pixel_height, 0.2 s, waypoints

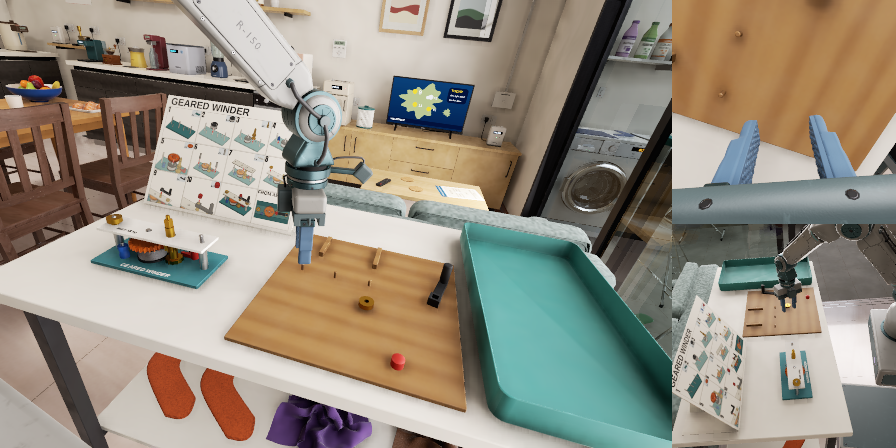R -28 303 482, 0 100 -1, 19 -1 -98, 41. Camera 406, 4 46 89, 100 -10 0

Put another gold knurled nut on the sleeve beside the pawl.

R334261090500469500500
